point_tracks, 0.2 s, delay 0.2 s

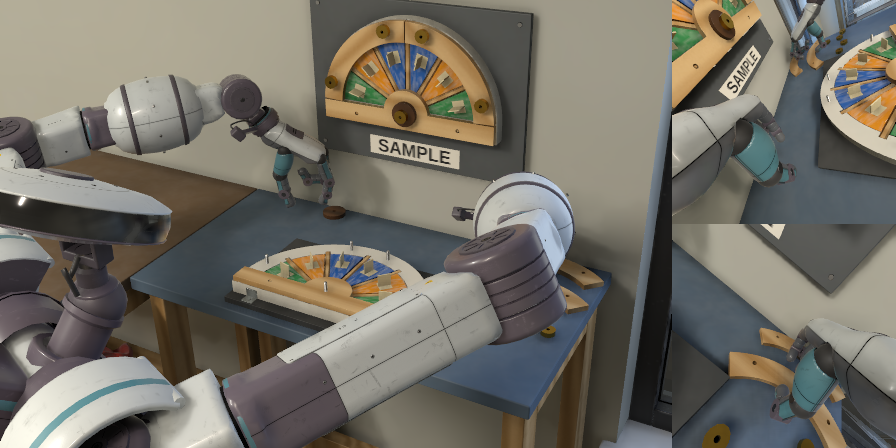R 331 93 1670, 6 86 51, 35 -50 80, 29, tips 24 23 133, 24 93 135, 9 54 93. L -60 -54 1834, 6 87 49, -100 6 2, 29, tips 21 -24 153, 22 -91 154, 9 -55 92. Camera 1755, -5 -88 -48
0: (514.2, 217.6, 1.608)
1: (509.0, 279.9, 1.650)
2: (513.9, 265.6, 1.689)
3: (0.024, 0.023, 0.133)
4: (0.024, 0.093, 0.135)
5: (0.009, 0.054, 0.093)
10: (301.0, 143.4, 1.776)
11: (294.1, 197.4, 1.835)
12: (317.6, 195.9, 1.834)
13: (0.021, -0.024, 0.153)
14: (0.022, -0.091, 0.154)
15: (0.009, -0.055, 0.092)

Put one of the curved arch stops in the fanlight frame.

0: (513.5, 221.5, 1.612)
1: (508.4, 283.5, 1.654)
2: (513.3, 269.1, 1.693)
5: (0.009, 0.054, 0.092)
10: (301.0, 143.4, 1.777)
11: (294.0, 197.4, 1.835)
12: (317.6, 195.9, 1.834)
15: (0.009, -0.055, 0.093)
